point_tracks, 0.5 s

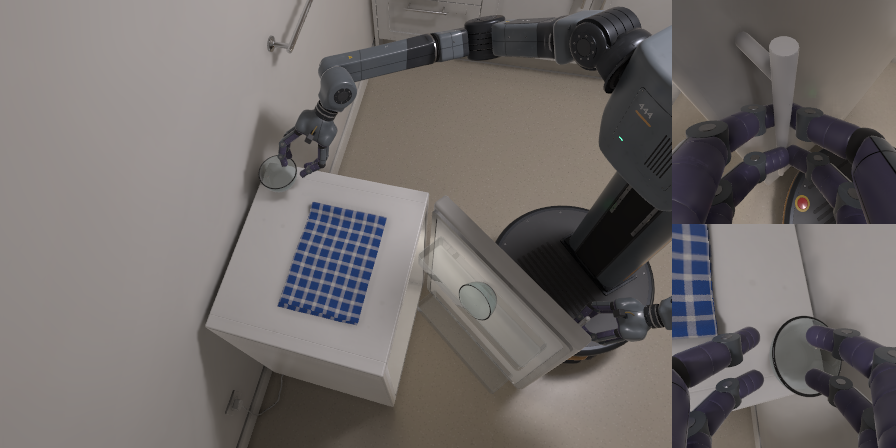R -112 -174 1507, -45 66 61, -87 -49 -12, 40, tips 22 -30 176, 22 29 176, -22 29 176, -22 -29 176. L 677 284 1468, -66 27 70, 6 -91 40, 0, tips 23 3 174, 22 -3 175, -22 -2 173, -22 9 176. Camera 1741, -13 -41 -90
0: (313.7, 130.0, 1.434)
1: (304.9, 167.3, 1.511)
2: (286.7, 156.9, 1.504)
3: (0.022, -0.030, 0.176)
4: (0.022, 0.029, 0.176)
5: (-0.022, 0.029, 0.176)
6: (-0.022, -0.029, 0.176)
10: (624.0, 319.2, 1.383)
11: (578.5, 321.6, 1.472)
12: (579.4, 328.7, 1.464)
13: (0.023, 0.003, 0.174)
14: (0.022, -0.003, 0.175)
15: (-0.022, -0.002, 0.173)
16: (-0.022, 0.009, 0.176)

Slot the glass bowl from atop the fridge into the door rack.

0: (309.4, 141.0, 1.483)
1: (300.9, 176.5, 1.559)
2: (284.9, 168.1, 1.552)
3: (0.022, -0.027, 0.176)
4: (0.022, 0.026, 0.176)
5: (-0.022, 0.026, 0.176)
6: (-0.022, -0.027, 0.176)
10: (625.0, 320.0, 1.383)
11: (579.1, 322.3, 1.471)
12: (580.1, 329.5, 1.462)
13: (0.022, -0.019, 0.160)
14: (0.022, 0.032, 0.151)
15: (-0.022, 0.031, 0.152)
16: (-0.022, -0.031, 0.151)
